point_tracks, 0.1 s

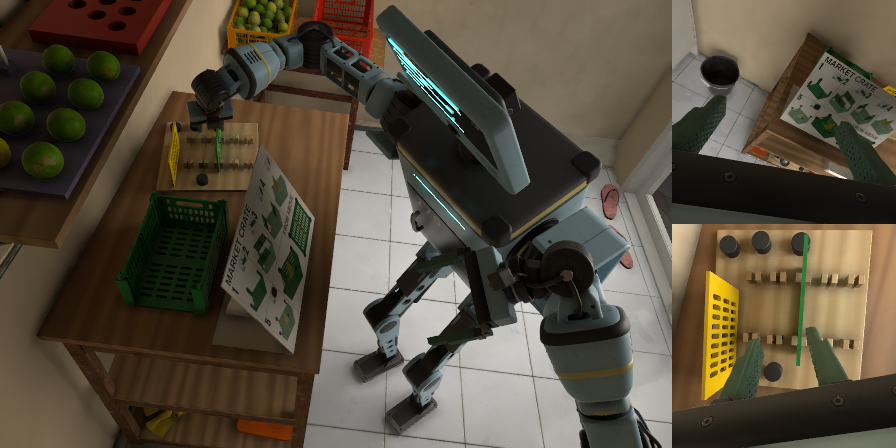R -351 -272 1449, -24 25 94, 93 -22 30, 44. L 150 125 827, -85 30 43, -9 -89 45, 110. Base. Camera 1145, 10 -63 -77
0: (209.2, 105.4, 1.337)
1: (197.1, 127.2, 1.440)
2: (220.1, 123.4, 1.459)
10: (504.2, 282.6, 0.775)
11: (422.6, 263.9, 0.856)
12: (436.5, 342.4, 0.798)
base: (0.000, 0.000, 0.000)

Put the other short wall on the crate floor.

0: (209.6, 98.4, 1.353)
1: (200.4, 119.0, 1.461)
2: (223.6, 117.4, 1.474)
